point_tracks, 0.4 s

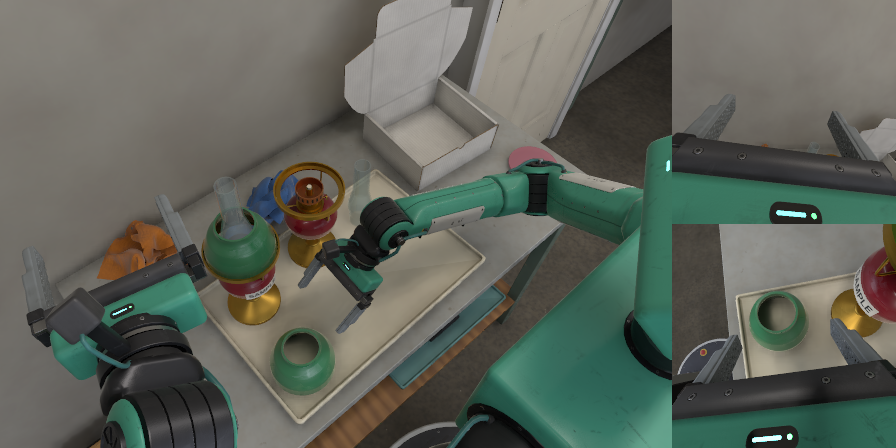R -24 152 1016, -53 73 43, -63 -67 38, 105. L -215 11 494, -48 -67 56, 88 -40 27, 110. Base. Camera 1101, 1 -58 -82
0: (357.0, 258.3, 0.965)
1: (343.6, 327.9, 0.993)
2: (302.3, 279.5, 1.040)
10: (136.5, 338.2, 0.427)
11: (169.0, 206.9, 0.511)
12: (28.5, 264.2, 0.477)
base: (0.000, 0.000, 0.000)

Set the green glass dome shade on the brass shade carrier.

0: (355.8, 290.1, 0.994)
1: (330.9, 356.5, 1.008)
2: (301.6, 303.2, 1.071)
10: (136.5, 338.3, 0.426)
11: (168.9, 207.0, 0.511)
12: (28.4, 264.4, 0.477)
